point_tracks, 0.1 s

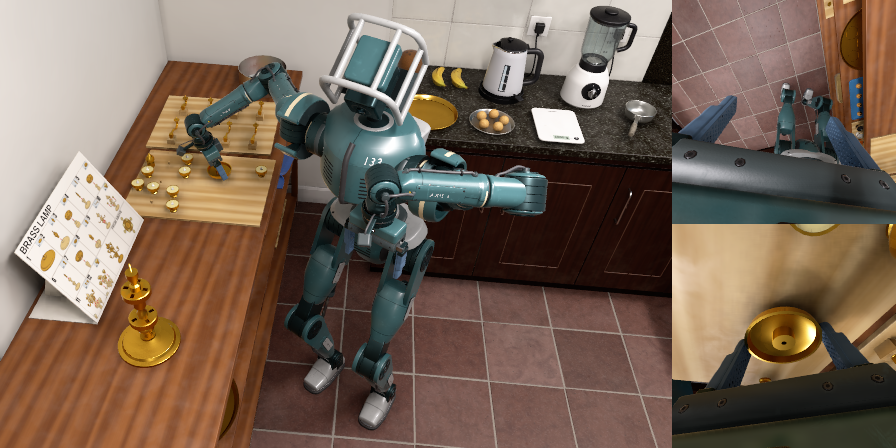R -406 -191 2185, 23 60 76, -48 -61 63, 84. L 79 75 1336, -4 73 68, -82 -42 39, 110. Base. Camera 1407, 4 -73 -68
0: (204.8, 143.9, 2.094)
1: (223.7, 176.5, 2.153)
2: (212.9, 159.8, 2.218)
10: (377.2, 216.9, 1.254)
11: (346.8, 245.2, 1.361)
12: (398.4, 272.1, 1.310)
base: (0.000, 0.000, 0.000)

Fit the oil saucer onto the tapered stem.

0: (200.8, 139.4, 2.049)
1: (219.4, 172.4, 2.109)
2: (210.4, 156.8, 2.170)
10: (377.4, 217.1, 1.253)
11: (347.0, 245.4, 1.361)
12: (398.6, 272.3, 1.310)
